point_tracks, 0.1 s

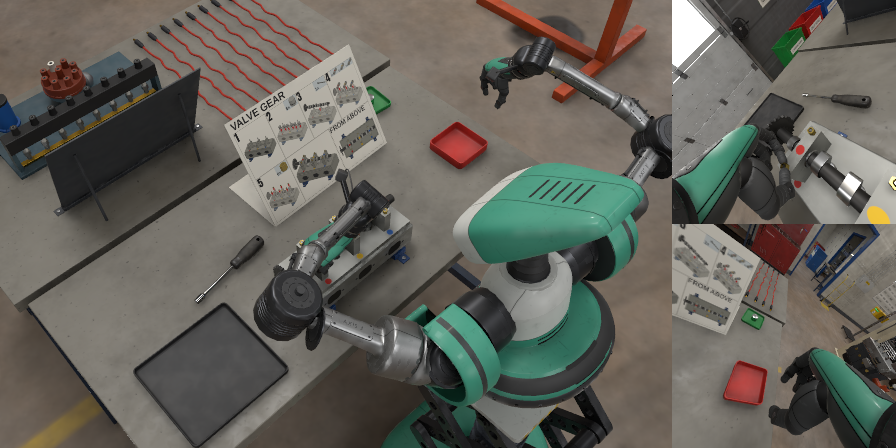R 384 -313 1678, 2 61 79, -43 -71 56, 22, tips 15 21 124, 16 72 125, 6 44 74, -10 40 66, -21 39 60. L -31 89 1505, 3 60 80, 93 -31 20, 0, tips 18 -35 106, 20 -56 108, 7 -45 62, -10 -42 56, -22 -42 51. Base. Camera 1404, -2 -61 -80
0: (499.2, 57.0, 1.583)
1: (495.8, 101.3, 1.666)
2: (486.2, 90.9, 1.690)
3: (0.015, 0.021, 0.124)
4: (0.016, 0.072, 0.125)
5: (0.006, 0.044, 0.074)
6: (-0.010, 0.040, 0.066)
7: (-0.021, 0.039, 0.060)
10: (318.3, 231.2, 1.409)
11: (325.1, 261.7, 1.507)
12: (316.6, 264.7, 1.503)
13: (0.018, -0.035, 0.106)
14: (0.020, -0.056, 0.108)
15: (0.007, -0.045, 0.062)
16: (-0.010, -0.042, 0.056)
17: (-0.022, -0.042, 0.051)
base: (0.000, 0.000, 0.000)

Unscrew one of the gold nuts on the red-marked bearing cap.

0: (499.3, 57.0, 1.583)
1: (496.0, 101.3, 1.667)
2: (486.4, 90.9, 1.690)
4: (0.016, 0.073, 0.125)
10: (319.6, 230.5, 1.411)
11: (324.8, 260.2, 1.510)
12: (318.6, 265.7, 1.502)
13: (0.018, -0.038, 0.105)
14: (0.020, -0.053, 0.106)
16: (-0.011, -0.042, 0.057)
